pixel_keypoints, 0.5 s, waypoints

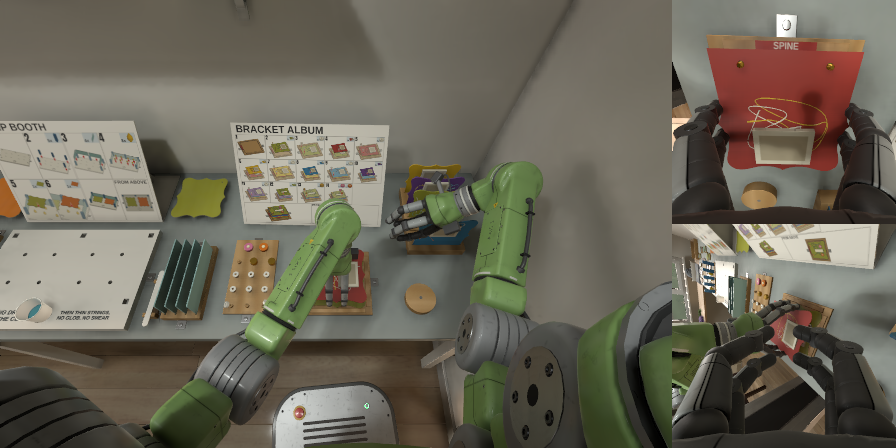R 143 11 714, -76 35 54, 63 20 75, 20, tips 18 -18 147, 18 18 146, -18 18 147, -18 -17 146. L 2 134 801, 0 55 84, 0 -84 55, 126, tips 18 73 146, 18 -74 146, -18 -74 146, -18 74 146. Base. Head -5 57. Camera 796, 0 -54 -84

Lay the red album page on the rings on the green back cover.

R617465481565498492575500498t500500500i500500500m500501500r500500500 L500548518500544511500615520t500494502i500506502m500507502r500493502 B500500500
